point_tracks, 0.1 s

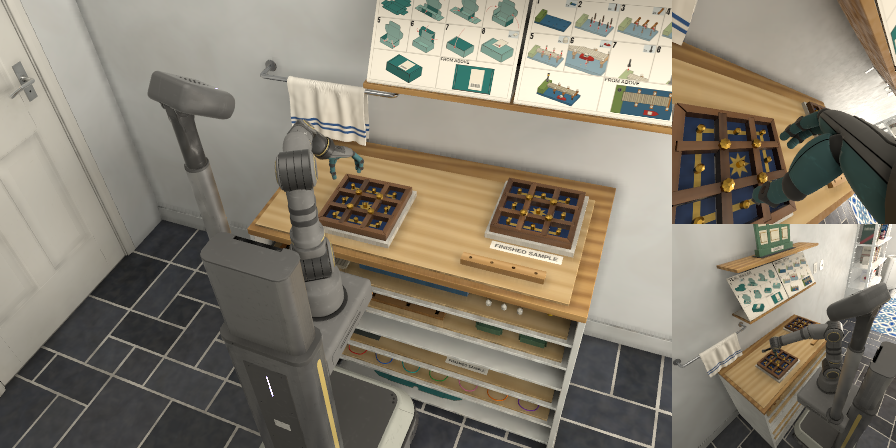R 29 -153 1844, 14 71 69, 93 -33 14, 61, tips 12 3 105, 18 77 106, 3 76 106. Base. Camera 1341, -11 -72 -68
0: (339.2, 138.3, 1.761)
1: (332.1, 175.4, 1.838)
2: (357.6, 166.5, 1.850)
3: (0.012, 0.003, 0.105)
4: (0.018, 0.077, 0.106)
5: (0.003, 0.076, 0.106)
base: (0.000, 0.000, 0.000)

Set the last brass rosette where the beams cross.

0: (338.0, 131.0, 1.744)
1: (327.7, 169.9, 1.820)
2: (359.8, 158.9, 1.834)
3: (0.013, -0.011, 0.103)
4: (0.018, 0.087, 0.105)
5: (0.004, 0.090, 0.105)
